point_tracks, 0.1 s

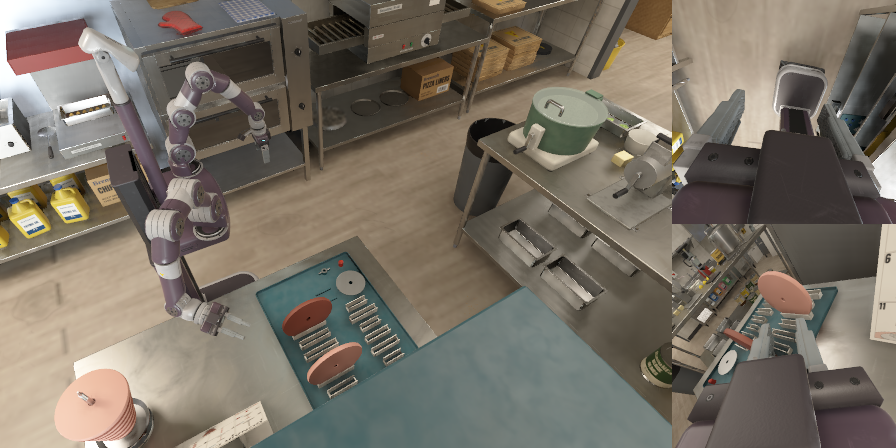R -291 335 1261, 93 37 -1, -36 89 -29, 30. L -340 -326 1860, 0 67 75, 45 67 -60, 94. Base. Camera 1398, 0 -67 -75
0: (207.4, 315.2, 1.262)
1: (246.1, 321.7, 1.268)
2: (239.3, 337.1, 1.253)
10: (258.2, 131.2, 1.771)
11: (266.1, 159.8, 1.826)
12: (257.8, 146.0, 1.894)
base: (0.000, 0.000, 0.000)

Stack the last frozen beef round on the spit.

0: (211.1, 315.9, 1.256)
1: (250.6, 319.4, 1.280)
2: (245.2, 335.0, 1.260)
10: (258.1, 131.2, 1.771)
11: (266.1, 159.8, 1.826)
12: (257.8, 146.0, 1.894)
